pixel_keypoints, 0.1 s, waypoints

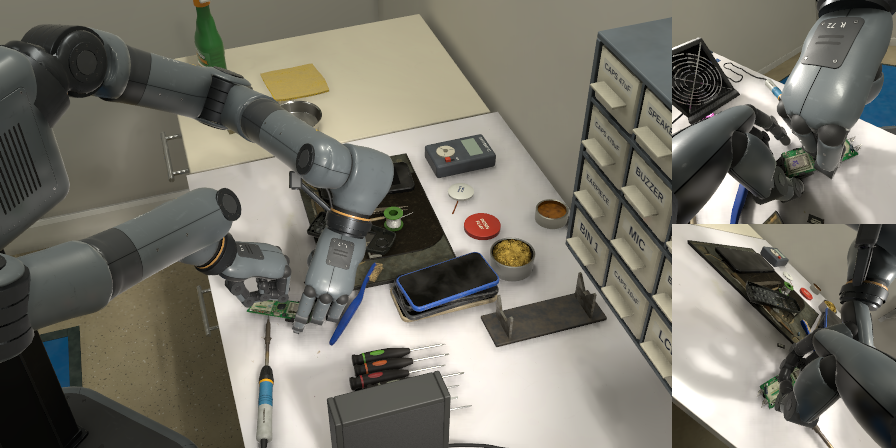R -105 112 1293, 7 75 66, 93 -29 23, 0, tips 17 39 107, 24 50 109, 6 45 65, -13 42 58. L -41 127 1277, -27 67 69, 10 -69 71, 31, tips 17 -13 124, 26 -78 125, 6 -44 75, -13 -40 67. Camera 947, -6 -75 -66

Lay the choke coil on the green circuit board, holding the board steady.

R421524500423615500438608501t501502499i500498498m500499501r500498501 L492549502472613498470641507t500488500i499512500m500500499r500500500
